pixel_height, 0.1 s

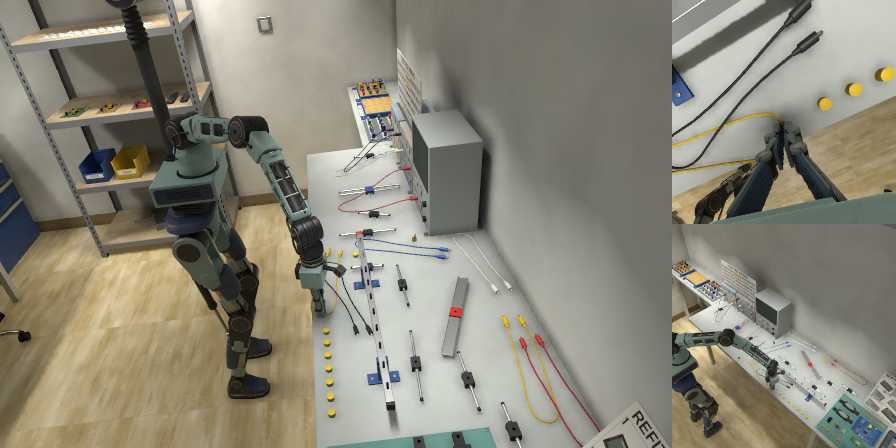R -146 974 1038, 0 100 0, -14 0 -99, 3. Base. Camera 994, -6 55 84, 99 10 0

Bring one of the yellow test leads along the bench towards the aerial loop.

R320309020500500500497 B500500500
